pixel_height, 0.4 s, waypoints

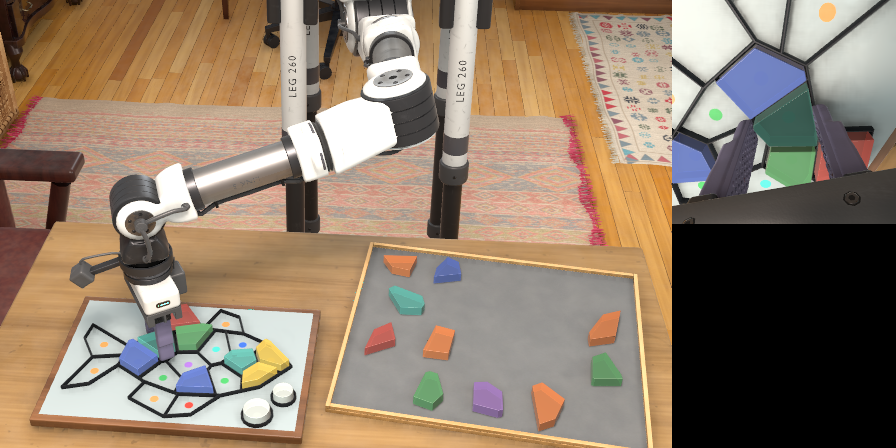R -245 908 953, 1 100 0, -45 1 89, 46. Base. Camera 946, 0 60 80, 100 0 0

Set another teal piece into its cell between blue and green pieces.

R159338036501500500515
